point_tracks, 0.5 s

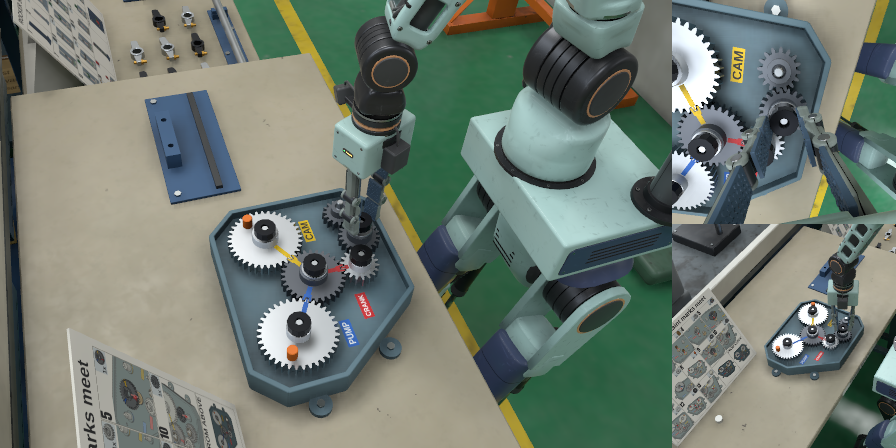R 39 -16 980, -7 65 76, 71 -50 49, 32. Base. Camera 828, 7 -65 -75
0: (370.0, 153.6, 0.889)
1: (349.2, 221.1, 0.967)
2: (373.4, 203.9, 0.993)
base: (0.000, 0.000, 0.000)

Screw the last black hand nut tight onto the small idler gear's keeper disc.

0: (370.1, 153.6, 0.889)
1: (345.8, 223.5, 0.963)
2: (376.6, 201.6, 0.996)
